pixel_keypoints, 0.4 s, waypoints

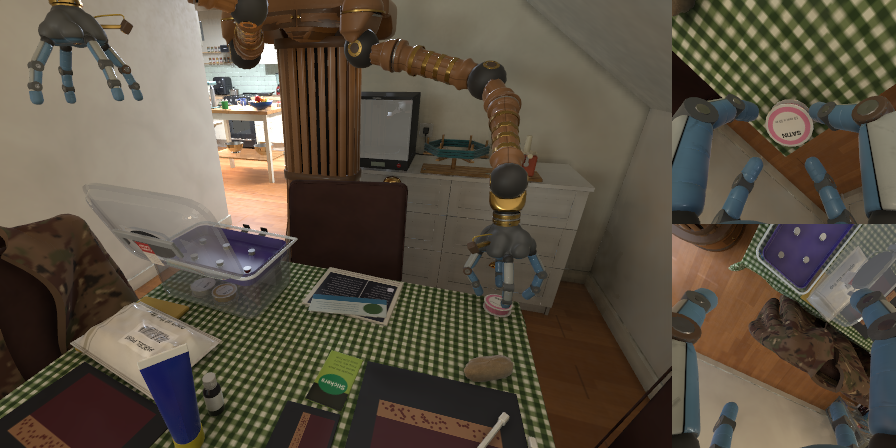R -583 -308 795, 4 93 36, -50 33 -80, 195, tips 0 -110 179, 109 0 179, 0 109 179, -109 0 179. L 424 170 845, 9 96 27, -94 0 33, 87, tips 0 54 179, 54 0 179, 0 -54 179, -54 0 179. Camera 572, -1 -91 -42

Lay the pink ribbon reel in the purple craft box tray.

R241222501301306500203309500 L662548520640610517682614521i500500500m500500500r499500500
